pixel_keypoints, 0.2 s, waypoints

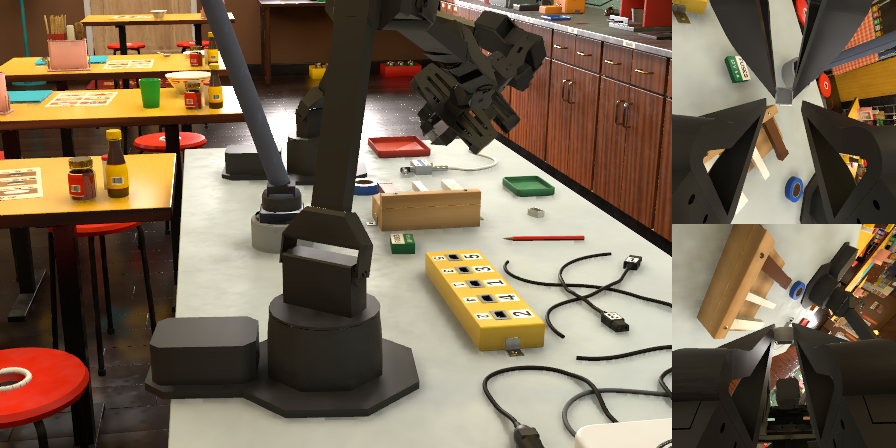R 155 -143 1488, -22 32 92, -66 -74 10, 15. L 171 -155 1506, -75 64 -14, -66 -74 11, 32. Camera 1270, -1 -96 -29

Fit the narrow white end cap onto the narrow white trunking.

R621316500601374500590356500 L663278505600330505622365505
